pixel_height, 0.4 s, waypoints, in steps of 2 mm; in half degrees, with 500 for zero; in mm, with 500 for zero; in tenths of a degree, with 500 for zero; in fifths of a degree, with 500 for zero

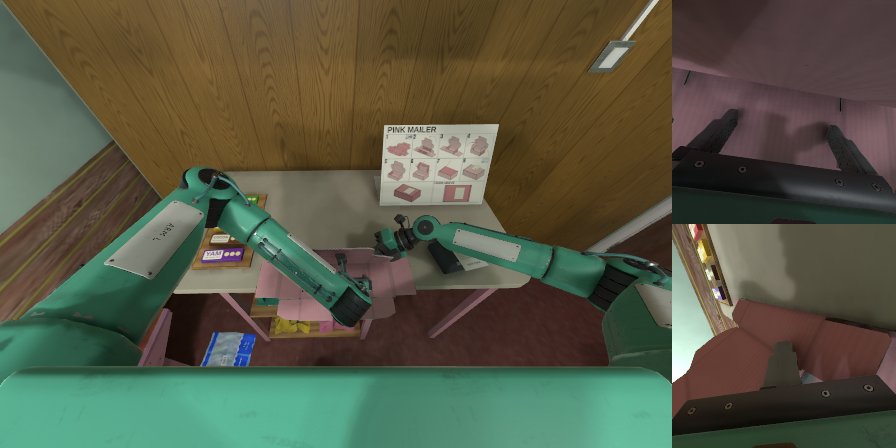R 85 604 373, -81 58 -6, 58 81 4, 0. L 27 639 316, -2 75 66, 100 0 2, 110. Base. Head 0 50. Camera 1507, 0 77 64, 100 0 0

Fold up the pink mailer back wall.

R362256450499497500501 L344278430499501500501 B500500500
